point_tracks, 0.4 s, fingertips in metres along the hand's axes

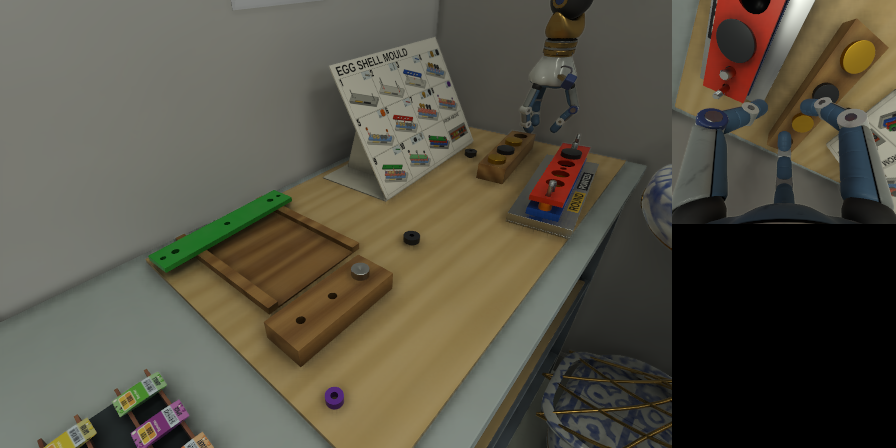R 472 -230 869, 5 83 55, -79 -30 54, 44, tips 0 -30 147, 26 15 147, -26 16 147. Base. Camera 425, -5 -83 -55
0: (553.1, 68.3, 0.803)
1: (554.5, 125.6, 0.852)
2: (524.6, 121.1, 0.886)
3 thumb: (0.000, -0.030, 0.147)
4 index: (0.026, 0.015, 0.147)
5 middle: (-0.026, 0.016, 0.147)
base: (0.000, 0.000, 0.000)

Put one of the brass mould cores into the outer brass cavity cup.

0: (530.5, 68.9, 0.851)
1: (532.3, 123.7, 0.898)
2: (505.7, 118.5, 0.936)
3 thumb: (0.000, -0.029, 0.147)
4 index: (0.027, 0.015, 0.147)
5 middle: (-0.025, 0.016, 0.147)
